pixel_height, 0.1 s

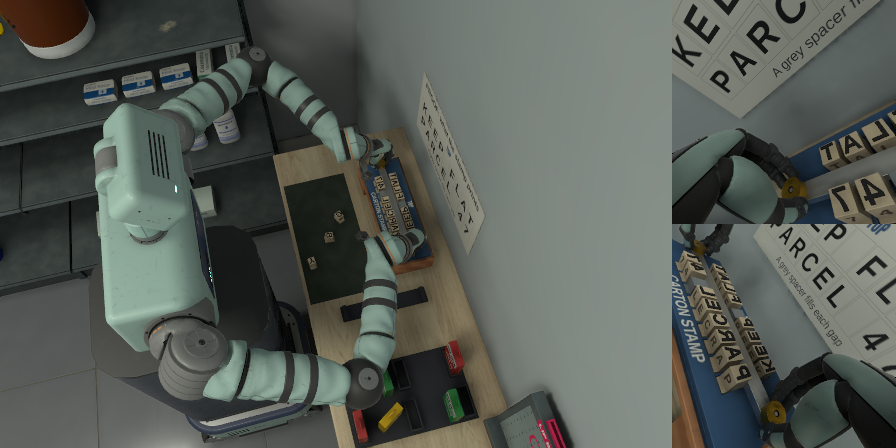R 132 1236 557, 5 100 5, 77 -7 63, 18, tips 13 22 104, 20 52 105, 5 53 105. L 70 1235 812, 5 100 5, -78 7 -62, 17, tips 13 -23 104, 20 -52 105, 5 -53 105. Base. Camera 1321, -4 89 45, 100 4 0

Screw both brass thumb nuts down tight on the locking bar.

R410248086500519500484t503522492i498488496m500490495 L381162086500518500484t502478492i498511496m499509496 B500500500
